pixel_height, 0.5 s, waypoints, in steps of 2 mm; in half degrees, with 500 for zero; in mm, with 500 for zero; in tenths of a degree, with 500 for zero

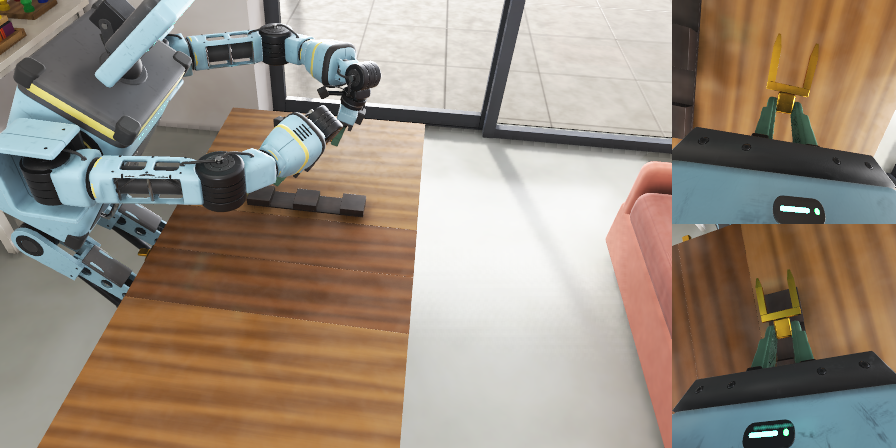R -151 869 1106, -57 82 9, 17 0 99, 21. L 0 864 1277, -33 94 4, 14 1 99, 21. Base. Camera 1691, 0 68 73, 100 0 0

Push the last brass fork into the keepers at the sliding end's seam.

R278175413500500500479 L335137413500500500479 B496500500
